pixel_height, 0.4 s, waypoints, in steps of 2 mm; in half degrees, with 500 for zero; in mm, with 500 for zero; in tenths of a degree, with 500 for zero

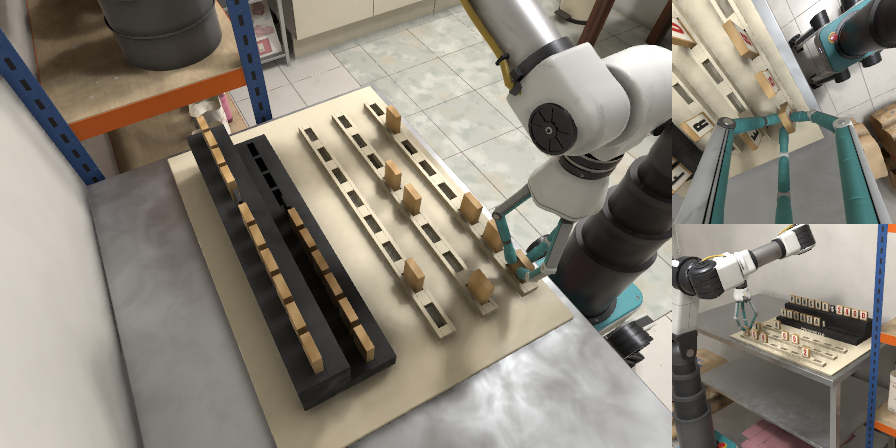R 245 573 334, -6 100 -4, 83 3 -56, 15, tips 0 -11 200, 14 9 200, -13 7 200. Base. Camera 1457, -4 81 58, 100 5 0

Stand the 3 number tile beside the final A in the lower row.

R522255450500500500485t500512495i479487491m518492493 B500500500
